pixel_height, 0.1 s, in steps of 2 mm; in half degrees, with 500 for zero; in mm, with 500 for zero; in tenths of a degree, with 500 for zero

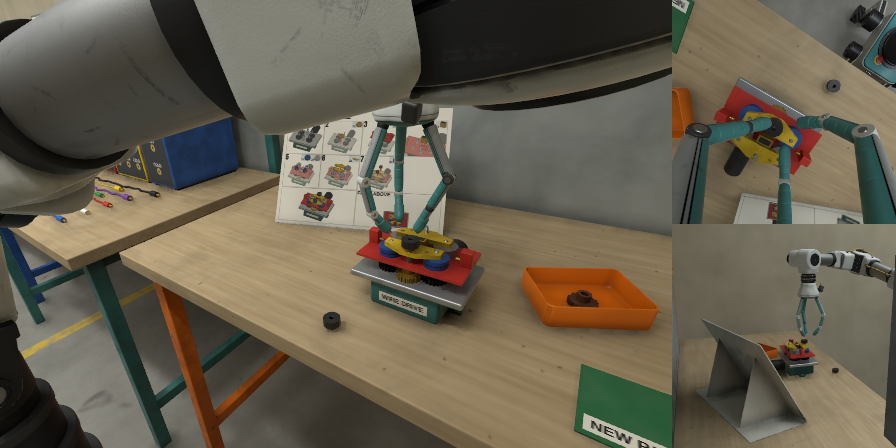R 86 224 475, 0 100 0, -82 0 57, 37, tips 0 -25 200, 21 12 199, -21 13 199. Base. Camera 1205, -2 42 90, 100 5 0

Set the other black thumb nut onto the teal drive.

R385229486500441500501t500500500i500500500m500500500 B500500500
